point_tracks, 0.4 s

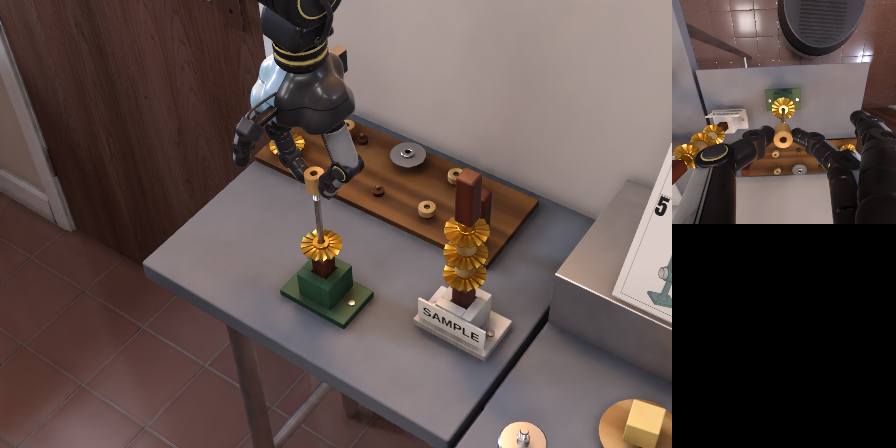R -27 -61 1245, 6 68 73, -74 -46 49, 18, tips 0 -23 175, 30 95 176, 0 18 178, -30 95 176. Camera 1952, -6 -69 -73
0: (304.5, 95.9, 1.157)
1: (324.1, 179.6, 1.235)
2: (301.0, 165.8, 1.254)
3: (0.000, -0.023, 0.175)
4: (0.030, 0.095, 0.176)
5: (0.000, 0.018, 0.178)
6: (-0.030, 0.095, 0.176)

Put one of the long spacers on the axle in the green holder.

0: (305.5, 103.0, 1.165)
1: (320.4, 183.0, 1.246)
2: (306.2, 174.5, 1.258)
3: (0.000, -0.017, 0.174)
5: (0.000, 0.007, 0.174)
